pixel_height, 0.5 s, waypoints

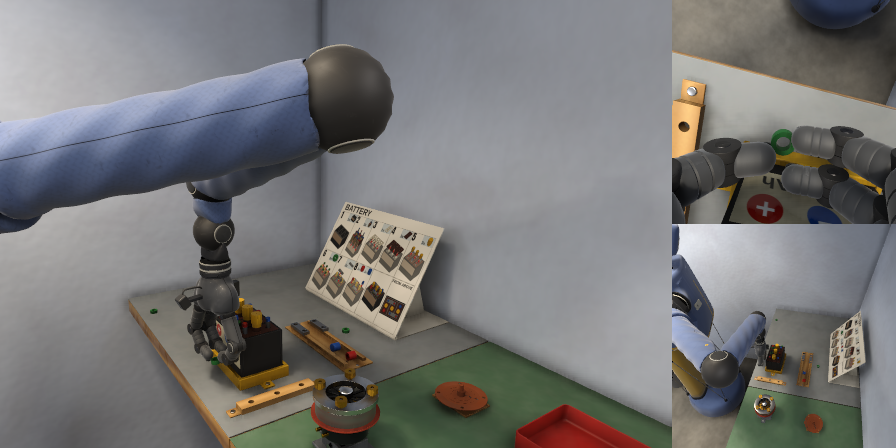R -229 494 920, 0 100 -1, -71 0 71, 7, tips 0 -18 159, 15 15 161, -15 9 159. Base. Camera 558, 0 23 97, 100 -1 0

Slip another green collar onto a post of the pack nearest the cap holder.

R238314146499516500493t500504498i500495497m500500500
